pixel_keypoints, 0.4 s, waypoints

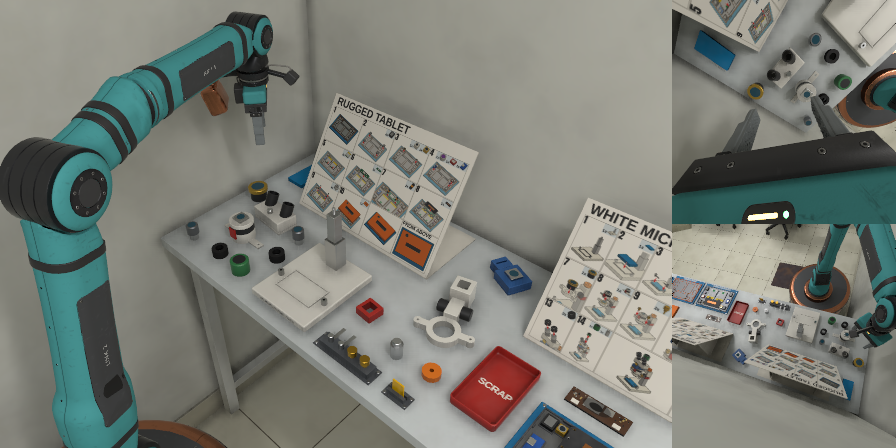R -173 -214 1364, 3 79 62, 8 61 -78, 72. Base. Camera 934, -3 -78 -62

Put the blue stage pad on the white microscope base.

R427299571423356562442378573 B500500500
